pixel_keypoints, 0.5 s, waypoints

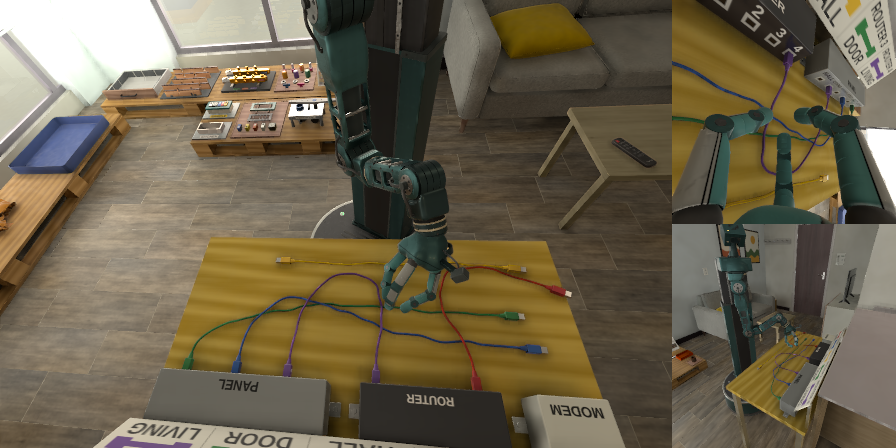R 118 153 610, -45 87 22, -89 -44 -6, 30, tips 0 -24 152, 20 11 152, -20 12 152. Base. Camera 684, -10 -57 -82

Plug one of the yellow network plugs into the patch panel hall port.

R526512589492567622480539638t500499500i500500500m500500499 B500500500
